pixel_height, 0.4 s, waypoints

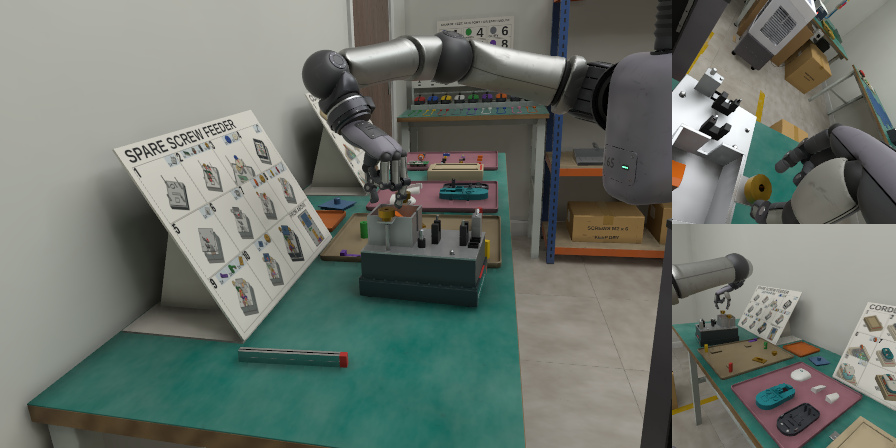R 60 211 777, 0 100 0, 70 0 -71, 19, tips 12 17 104, 13 61 106, 5 36 62, -8 34 55. Base. Camera 369, -2 30 95, 100 6 0

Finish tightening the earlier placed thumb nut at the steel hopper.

R385204147500478500500t500500500i500500500m500500500r500500500 B500500500
